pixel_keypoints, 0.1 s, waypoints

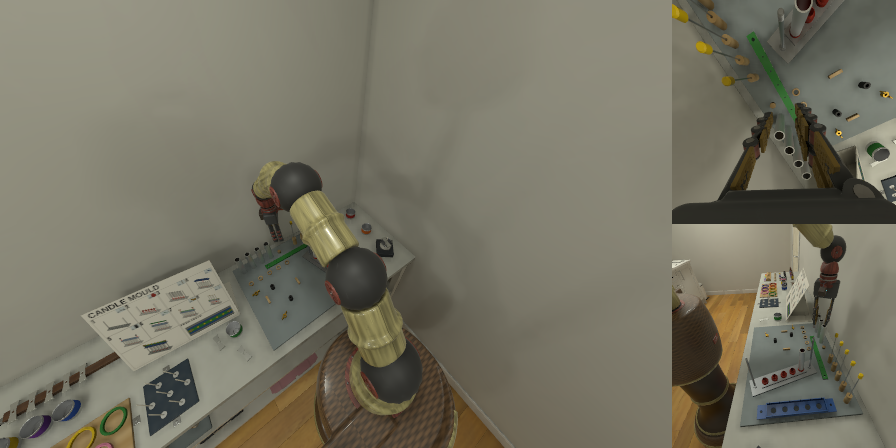R -275 49 1063, 1 65 76, 17 75 -64, 36. Base. Camera 1054, 0 -65 -76

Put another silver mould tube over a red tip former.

R426492513432510512432524512 B500500500
